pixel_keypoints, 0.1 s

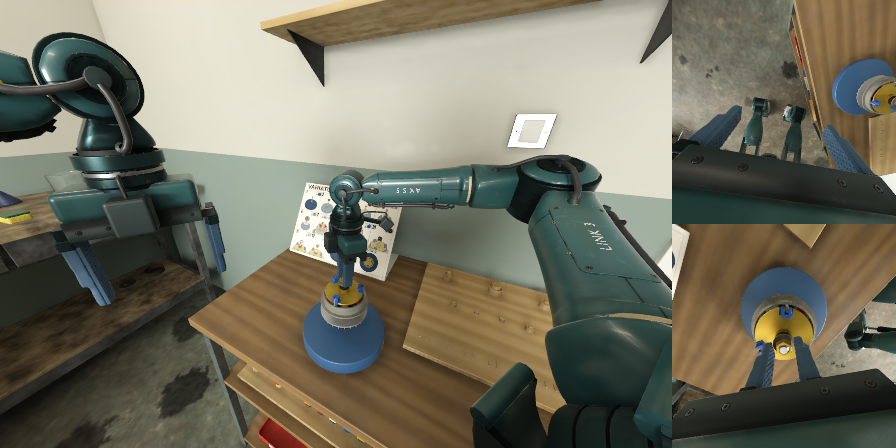R 20 120 515, -2 91 42, 32 40 -86, 27. L -214 65 285, 0 91 42, 87 -21 45, 110. Base. Head -30 25. Camera 512, 0 -91 -42

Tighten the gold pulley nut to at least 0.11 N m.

R509507503499570491515583515 L296437501 B500500500 E500500
